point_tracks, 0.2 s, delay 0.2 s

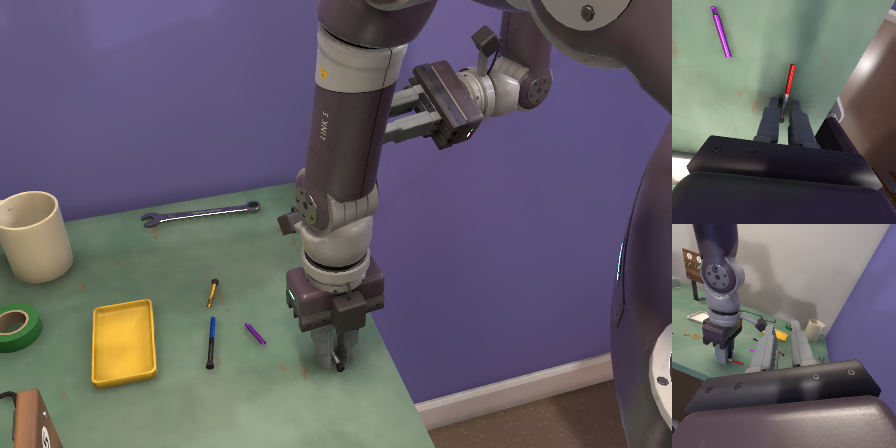R 47 -117 798, -86 31 -40, -45 -83 32, 22. L -2 146 783, -1 78 62, 92 -23 31, 18. Camera 614, 1 -78 -62
0: (456.3, 98.8, 0.847)
1: (383.8, 136.9, 0.792)
2: (367.2, 109.0, 0.805)
10: (334.4, 272.8, 0.709)
11: (348.3, 345.0, 0.789)
12: (318.2, 354.5, 0.777)

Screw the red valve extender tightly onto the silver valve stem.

0: (456.3, 98.6, 0.846)
1: (383.9, 136.9, 0.792)
2: (367.2, 109.0, 0.805)
10: (334.1, 268.2, 0.703)
11: (348.0, 341.3, 0.784)
12: (317.8, 350.9, 0.772)
